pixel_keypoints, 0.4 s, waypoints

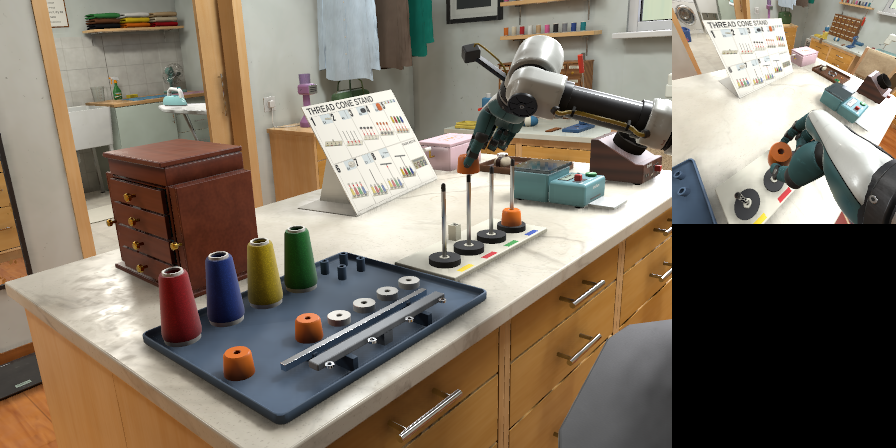R 246 -122 1107, -40 84 37, 23 -30 93, 19, tips 15 23 124, 15 69 125, 7 45 63, -10 43 56, -22 41 51. Base. Camera 416, -7 -95 -29

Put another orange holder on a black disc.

R663387524631473530632468517t501515497i502486496m500500500r500500500l500500500 B500500500
